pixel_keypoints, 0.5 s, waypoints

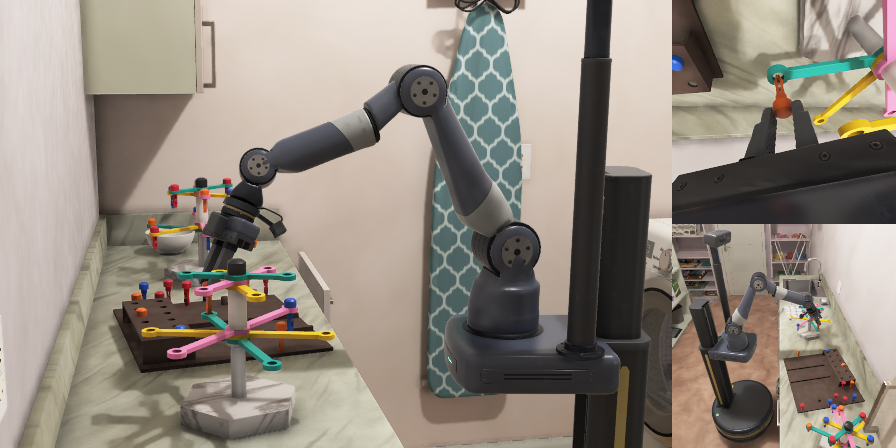R -231 101 1698, -38 91 -13, 61 15 -78, 21. Base. Camera 633, 0 -98 -19

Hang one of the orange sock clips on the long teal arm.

R400514503372602499378606508 B500500500
